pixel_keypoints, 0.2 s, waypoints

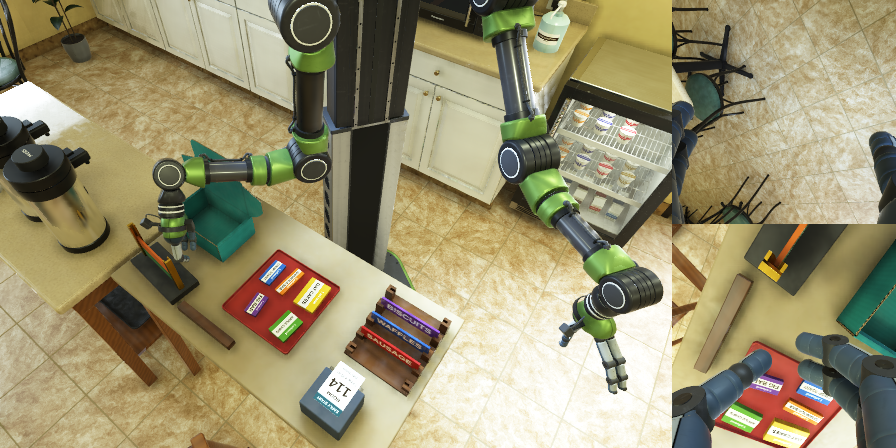R -398 74 1166, -1 61 79, 0 -79 61, 18, tips 0 -18 145, 12 17 146, -12 17 146. L 548 299 947, 14 91 39, -26 -35 90, 126, tips 0 75 145, 12 -74 147, -12 -74 147. Base. Camera 1977, 0 -63 -77

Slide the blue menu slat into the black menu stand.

R383525490396576488388558488t500500499i500499500m500499500 L755636500725674500778738500 B500500500
